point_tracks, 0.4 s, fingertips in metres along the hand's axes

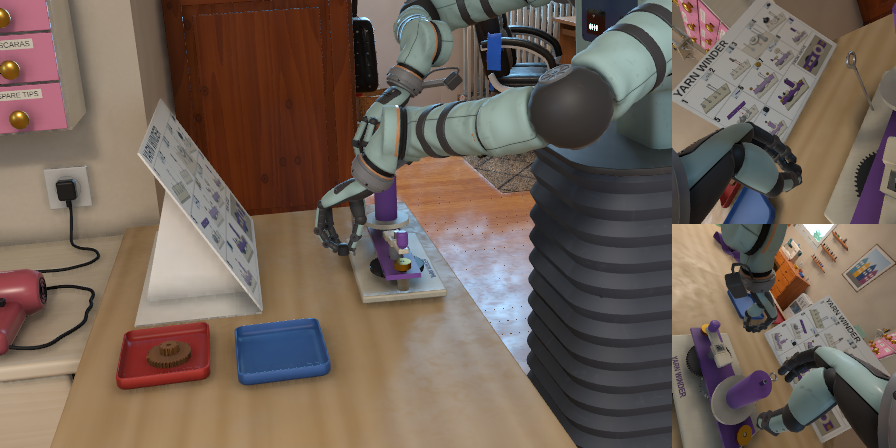R 80 -114 1342, 4 94 34, -87 20 -45, 52, tips 13 7 105, 20 71 105, 5 71 105. L 11 30 1217, 5 94 34, 97 4 -26, 10, tips 13 -26 104, 20 -48 105, 6 -50 105. Base. Camera 529, -6 -94 -34
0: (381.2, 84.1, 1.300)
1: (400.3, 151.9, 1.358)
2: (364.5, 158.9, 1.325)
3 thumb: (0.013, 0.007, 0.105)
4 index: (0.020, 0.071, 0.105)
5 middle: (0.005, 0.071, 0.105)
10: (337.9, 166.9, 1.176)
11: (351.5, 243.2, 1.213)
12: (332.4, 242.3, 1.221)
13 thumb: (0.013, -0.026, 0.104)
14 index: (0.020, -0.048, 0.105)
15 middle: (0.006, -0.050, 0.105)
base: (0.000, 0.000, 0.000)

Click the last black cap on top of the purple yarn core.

0: (375.4, 101.1, 1.384)
1: (394.6, 164.4, 1.440)
2: (359.8, 171.1, 1.409)
5 middle: (0.005, 0.072, 0.105)
10: (361.8, 147.9, 1.191)
11: (371.7, 223.8, 1.228)
12: (359.0, 223.3, 1.233)
13 thumb: (0.015, -0.044, 0.098)
14 index: (0.018, -0.040, 0.102)
15 middle: (0.005, -0.042, 0.101)
